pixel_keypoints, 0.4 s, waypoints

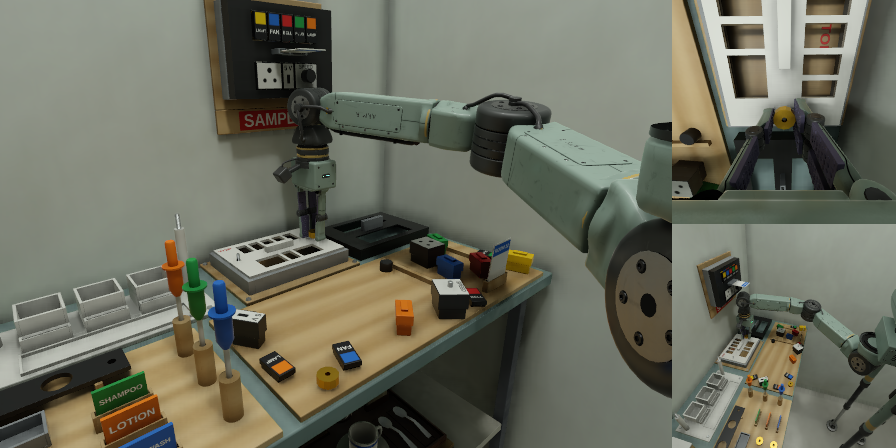R -44 12 845, 1 95 32, -62 -25 74, 25. Base. Camera 343, -1 -95 -32

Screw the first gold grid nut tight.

R476421500475510499480502500
